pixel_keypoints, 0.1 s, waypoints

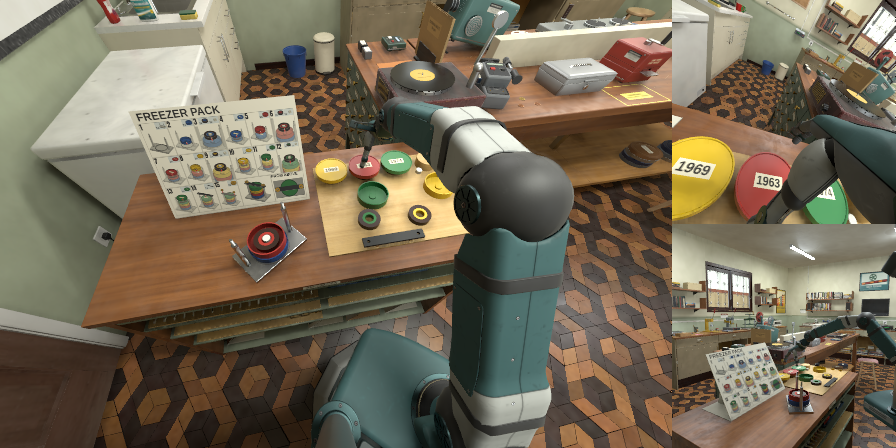R 93 -234 760, -24 51 83, 18 -81 55, 96, tips 16 -19 120, 21 112 120, 4 113 122. Base. Head 30 56. Camera 1421, 0 -56 -83

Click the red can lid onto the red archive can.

R543344504527409504531375504t501499499i500500499m500500500 B500500500 E497500
